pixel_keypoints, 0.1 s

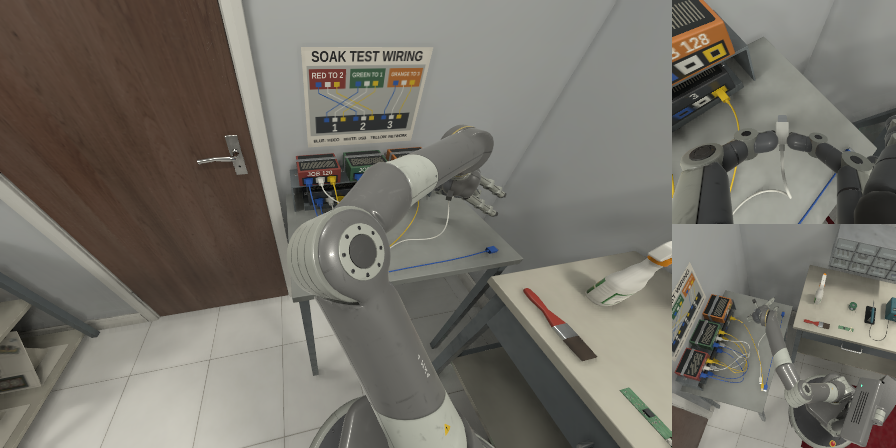R 378 -96 729, 37 23 90, 84 31 -43, 10, tips 0 -19 157, 30 126 155, 0 14 160, -30 122 159. Base. Head 17 41. Camera 559, 1 -74 -67

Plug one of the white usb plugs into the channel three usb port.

R609436536599455533606456542t500518489i500500500m500471481r500500500 B500500500
